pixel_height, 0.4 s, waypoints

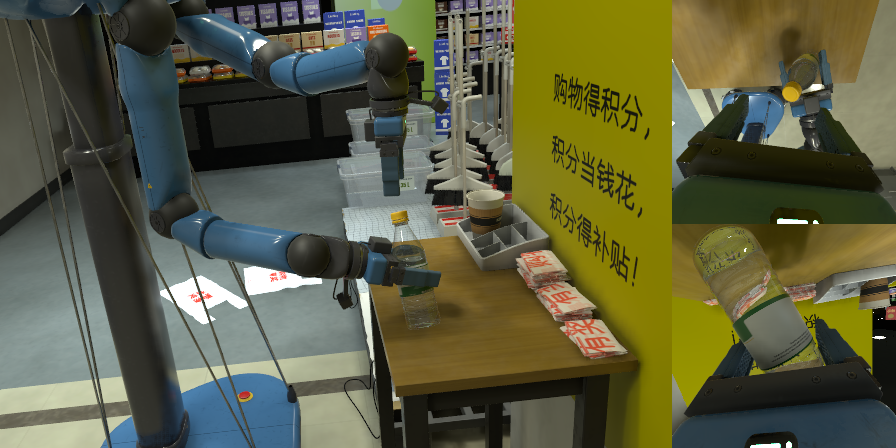R 119 492 1046, 92 31 24, -26 0 97, 83. L 78 329 1086, 0 100 0, -17 0 -99, 94. Camera 596, -3 35 94, 100 9 0

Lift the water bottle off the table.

R422268104500500500494 L393180268499500499500
